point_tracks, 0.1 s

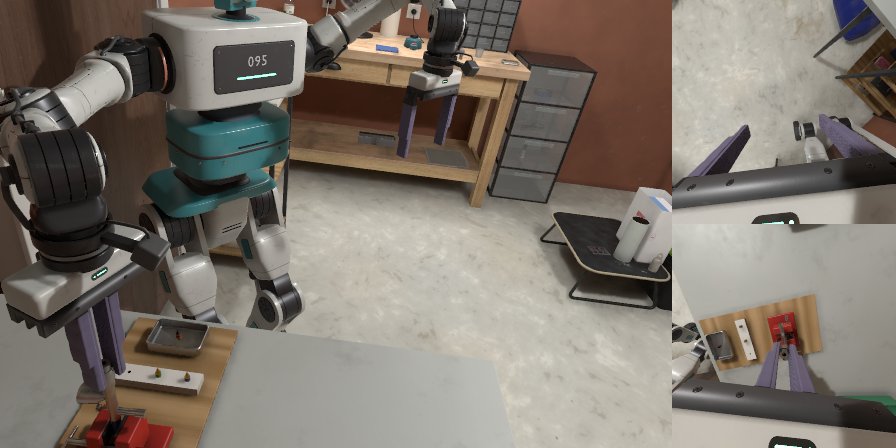R -267 169 551, -10 84 53, -43 44 -79, 17. L 196 -181 1094, -10 85 52, -72 30 -62, 128. Camera 629, 10 -85 -52
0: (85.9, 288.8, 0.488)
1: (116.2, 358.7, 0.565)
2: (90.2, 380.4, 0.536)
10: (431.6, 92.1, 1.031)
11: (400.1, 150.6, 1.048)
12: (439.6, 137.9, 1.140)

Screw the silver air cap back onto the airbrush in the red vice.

0: (86.0, 288.2, 0.487)
1: (124.2, 355.6, 0.569)
2: (82.6, 382.8, 0.531)
10: (431.6, 92.3, 1.032)
11: (400.1, 150.8, 1.048)
12: (439.6, 138.0, 1.141)
